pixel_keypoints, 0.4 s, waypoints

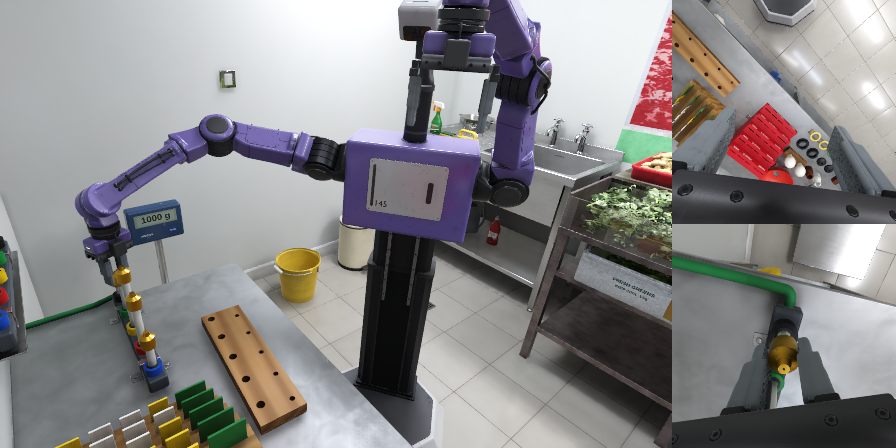R -563 135 1021, -4 90 44, 49 -37 79, 29. L 170 -161 616, -4 90 44, 96 16 -23, 94. Base. Camera 704, 4 -89 -44

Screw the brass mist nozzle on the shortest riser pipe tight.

R271515500274578517290577483 L622217500 B500500500
